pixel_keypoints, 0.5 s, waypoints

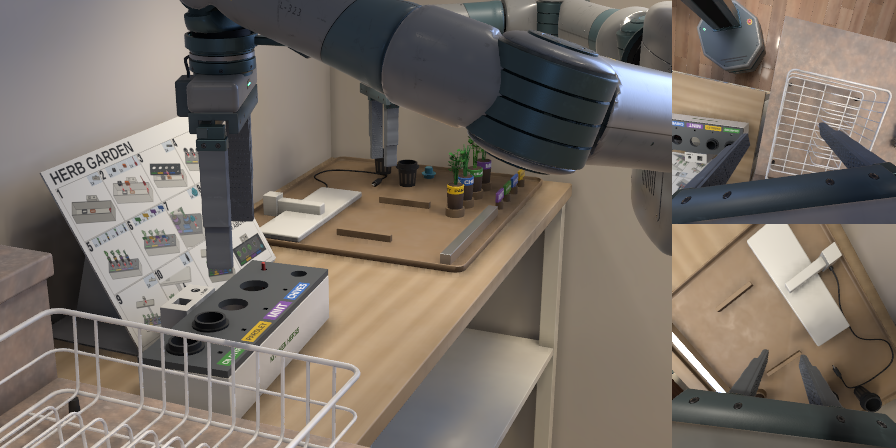R 94 -135 2135, 1 95 32, -37 -30 88, 57. L -106 8 1085, 2 94 33, -7 33 -94, 128. Base. Camera 697, -2 -94 -33

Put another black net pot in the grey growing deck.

R572298575579387575564374573 L389338500 B500500500
